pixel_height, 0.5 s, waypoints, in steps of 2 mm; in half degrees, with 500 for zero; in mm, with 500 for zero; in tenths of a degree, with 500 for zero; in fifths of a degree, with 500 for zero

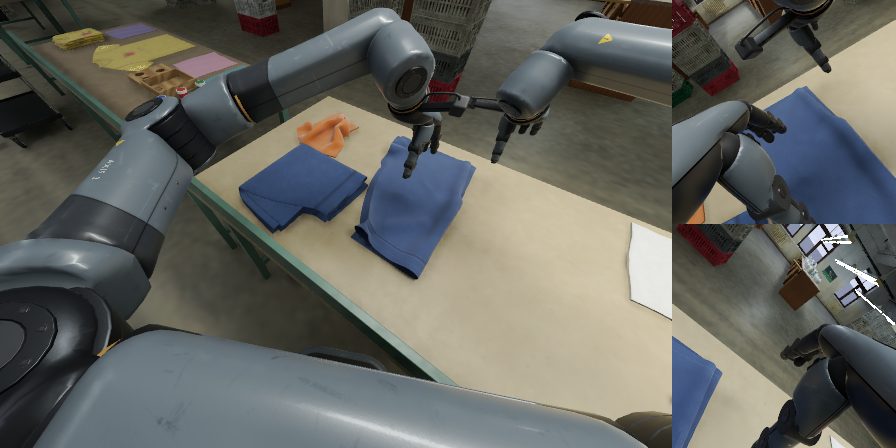R 422 337 482, 28 96 4, 66 -22 72, 96, tips 17 -11 122, 28 100 125, 6 105 124, -18 105 122. L 183 321 400, 10 99 -14, -60 -6 -80, 96, tips 17 11 122, 29 -104 124, 6 -105 125, -18 -105 121. Base. Head 10 55. Camera 1305, 0 82 57, 100 0 0

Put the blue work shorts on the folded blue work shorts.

R447188426503482541499t500499500i501506498m500502500r500502499 L390160428510502498500t500502500i500498500m500498500r500498500 B500500500
